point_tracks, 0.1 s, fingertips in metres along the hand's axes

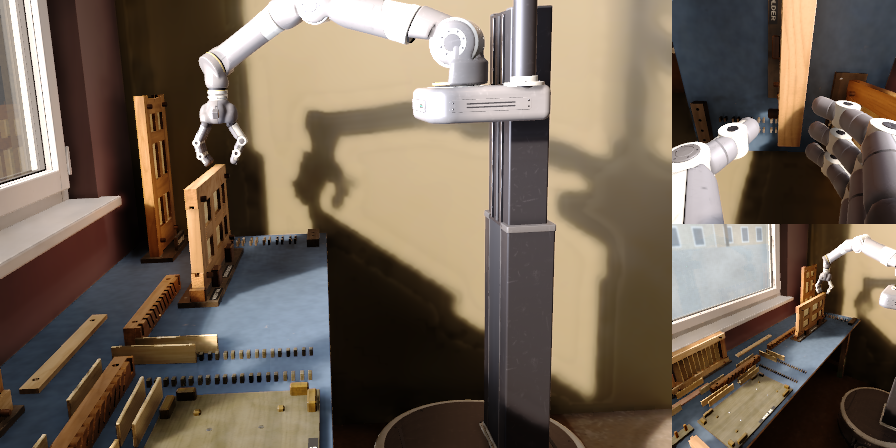R -352 -203 2043, 1 98 21, -100 2 -2, 56, tips 0 -40 175, 30 39 178, 0 39 178, -30 39 178. Base. Camera 529, -4 -98 -21
0: (218.0, 117.1, 2.018)
1: (232.4, 156.5, 2.044)
2: (207.5, 156.9, 2.043)
3 thumb: (0.000, -0.040, 0.175)
4 index: (0.030, 0.039, 0.178)
5 middle: (0.000, 0.039, 0.178)
6 ring: (-0.030, 0.039, 0.178)
base: (0.000, 0.000, 0.000)

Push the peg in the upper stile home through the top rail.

0: (217.3, 112.8, 2.015)
1: (232.1, 152.2, 2.041)
2: (207.1, 152.8, 2.040)
